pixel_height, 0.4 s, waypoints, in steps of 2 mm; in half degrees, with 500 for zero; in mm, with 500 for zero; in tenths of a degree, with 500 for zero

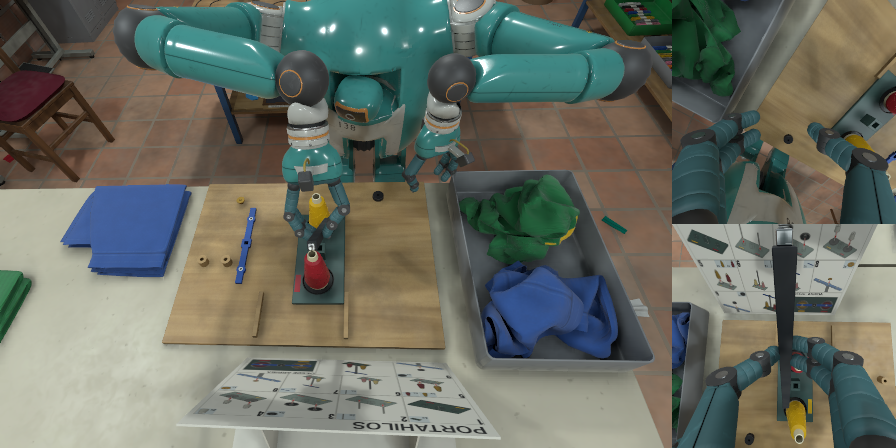R -59 501 329, 2 89 -46, -100 1 -3, 8, tips 0 -11 145, 12 14 146, -12 14 146. L 157 584 503, 0 100 0, -87 0 -49, 52, tips 0 35 145, 12 -34 147, -12 -34 147. Base. Camera 1622, -5 83 56, 100 6 0

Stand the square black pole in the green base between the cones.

R323212560483456483492t500521489i500482492m500481491 L427178519500500500501t500499500i500500500m500500500 B500500500
